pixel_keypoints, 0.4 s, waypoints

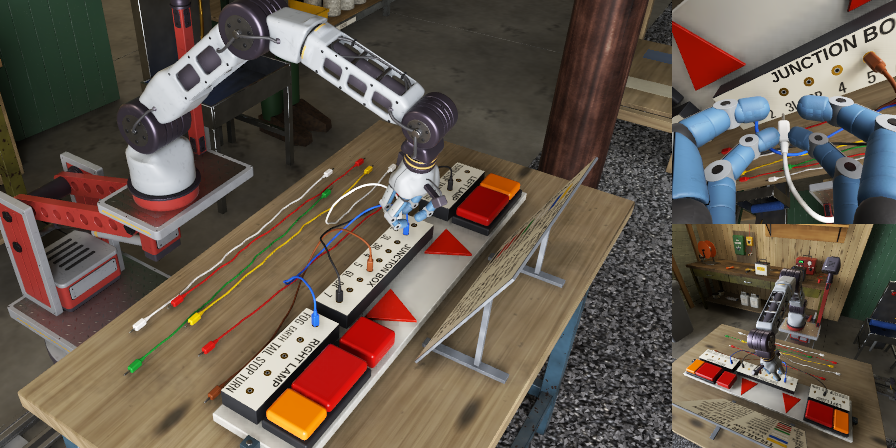R 137 -14 1399, -10 66 75, -86 32 -39, 20, tips 18 -18 131, 18 18 131, -18 11 145, -18 -12 144. Base. Camera 1807, 1 -80 -60

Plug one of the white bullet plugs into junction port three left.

R581440510575497509560504510t500500500i500500500m500481490r500519490 B500500500
